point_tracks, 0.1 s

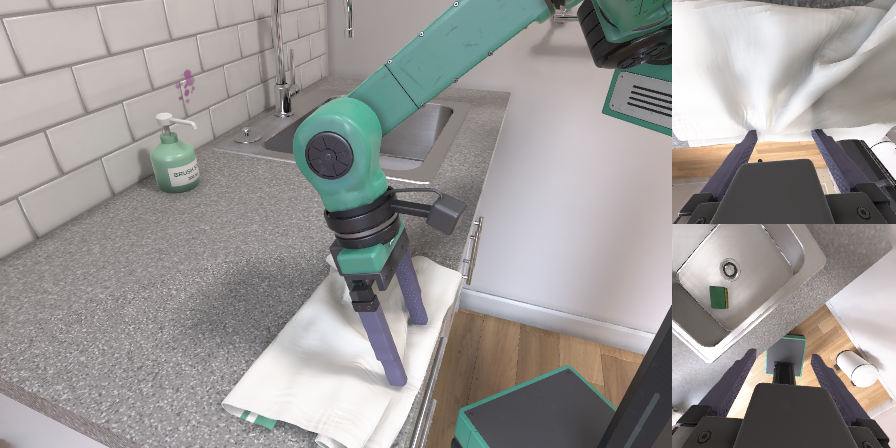R 354 -416 904, 2 85 53, 93 -21 31, 80. L 77 127 467, 33 86 39, 39 -50 77, 79. Camera 1284, -2 -85 -53
0: (516.9, -44.8, 0.840)
1: (485.5, 24.7, 0.888)
2: (524.3, 21.2, 0.919)
10: (373.9, 246.9, 0.421)
11: (417.9, 310.7, 0.506)
12: (393.3, 376.1, 0.429)

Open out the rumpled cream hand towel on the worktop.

0: (516.7, -44.8, 0.840)
1: (485.3, 24.7, 0.888)
2: (524.0, 21.2, 0.919)
10: (374.3, 249.6, 0.421)
11: (418.9, 312.5, 0.506)
12: (394.5, 378.5, 0.429)
